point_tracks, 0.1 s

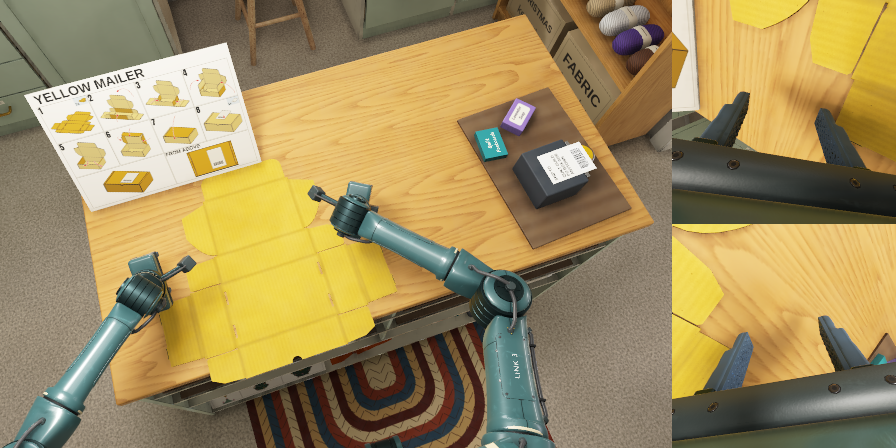R 53 -40 1163, 13 -11 98, 20 -97 -14, 70. L -375 106 1108, -17 -9 98, 29 95 14, 70. Base. Camera 1139, 0 -38 -92
0: (353.5, 209.8, 1.045)
1: (354.5, 224.6, 1.169)
2: (362.8, 185.2, 1.157)
10: (148.0, 284.8, 0.990)
11: (165.4, 292.6, 1.114)
12: (151.3, 253.0, 1.102)
base: (0.000, 0.000, 0.000)

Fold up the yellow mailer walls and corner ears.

0: (353.7, 211.6, 1.050)
1: (354.7, 226.1, 1.175)
2: (362.9, 186.9, 1.162)
10: (149.5, 285.6, 0.996)
11: (166.6, 293.4, 1.120)
12: (152.7, 254.0, 1.108)
